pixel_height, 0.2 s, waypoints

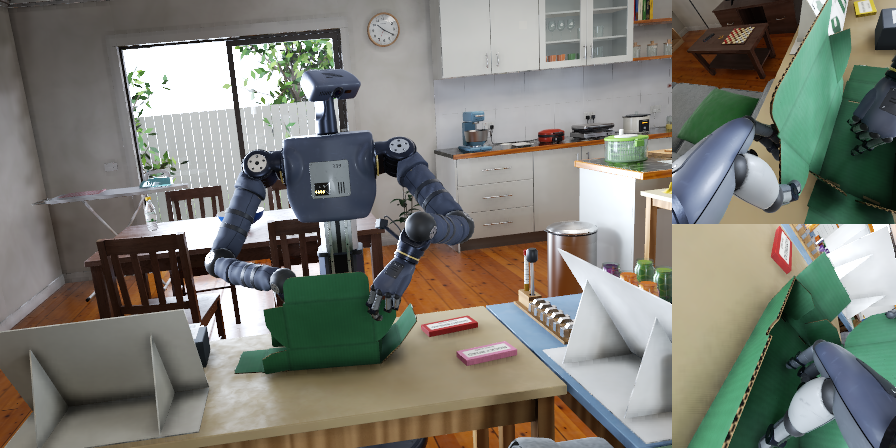R -79 646 1374, -1 97 -26, 99 -2 -11, 65, tips 11 -9 124, 13 97 126, 7 45 63, -10 43 56, -22 42 51. L 70 499 1272, -10 93 34, 69 -18 70, 34, tips 15 -23 124, 24 -73 125, 6 -72 125, -10 -40 66, -21 -39 59. Base. Camera 659, -2 21 98, 100 9 0

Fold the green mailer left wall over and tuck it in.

R327356000502499500485t504512503i502495501m500500500r500500500l500500500 L383310157499518504491t500494499i500502500m500503500r500500498l501499497 B500500500
